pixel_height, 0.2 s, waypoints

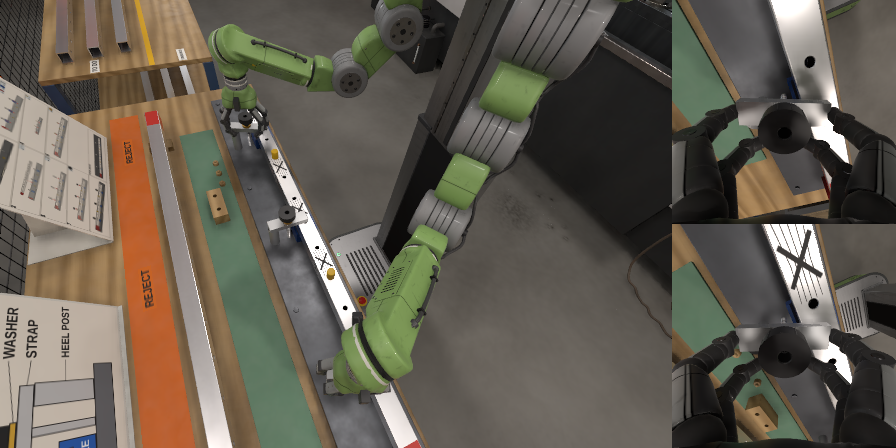R -223 672 789, 1 100 0, 100 -1 3, 95, tips 19 -56 146, 18 55 147, -18 34 146, -18 -33 146. L 88 672 95, 1 100 0, 100 -1 4, 94, tips 18 54 146, 18 -56 146, -18 -24 144, -18 26 145. Base. Camera 752, 7 83 56, 100 -8 0

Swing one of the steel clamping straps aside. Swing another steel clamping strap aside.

R243128080500533500485t500510501i500481500m500500500r500500500 L350379080500534500485t500487500i500521500m500501500r500499500 B500500500
